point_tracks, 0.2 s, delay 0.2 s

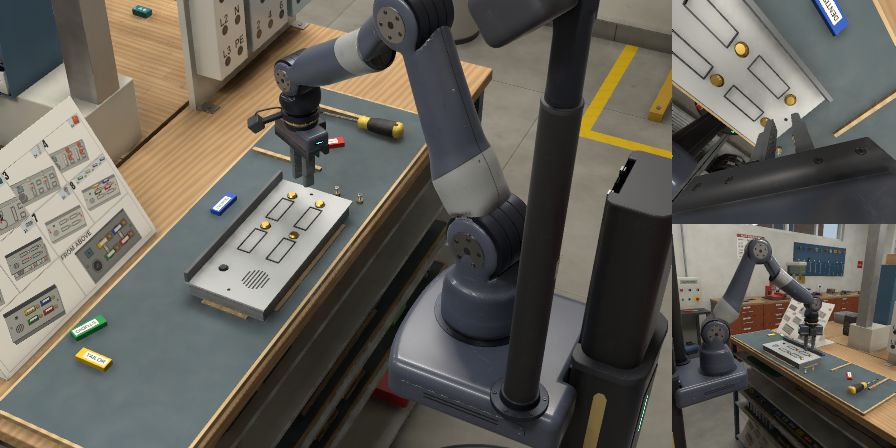R -61 -91 1975, 1 77 64, -58 -51 63, 24. Base. Camera 1293, -2 -77 -64
0: (299.9, 121.2, 1.899)
1: (308.8, 180.2, 1.961)
2: (295.7, 169.0, 1.989)
base: (0.000, 0.000, 0.000)

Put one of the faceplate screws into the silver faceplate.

0: (315.7, 117.4, 1.916)
1: (328.5, 172.2, 1.988)
2: (306.7, 168.1, 1.999)
